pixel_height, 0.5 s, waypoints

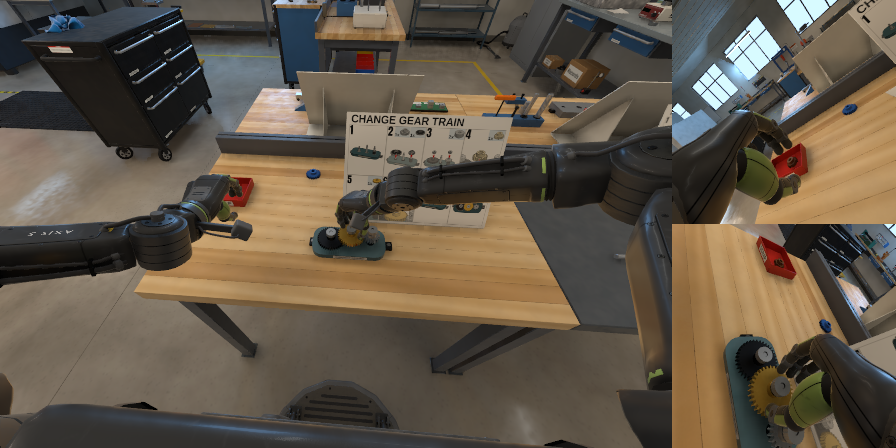R 40 497 400, -1 100 0, -69 -1 73, 41, tips 15 16 125, 21 71 125, 4 74 125, -12 72 122, -28 73 109. L -230 399 392, 0 86 50, 1 50 -86, 34, tips 15 -22 124, 23 -72 126, 6 -72 126, -10 -41 66, -21 -39 59. Base. Head 4 50. Camera 572, 0 77 64, 100 0 0

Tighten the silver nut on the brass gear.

R350227074500504500483t500510500i500492500m500490500r500488500l500489500 L233203172500500500499t500501500m500499500r500500500l501500499 B500500500
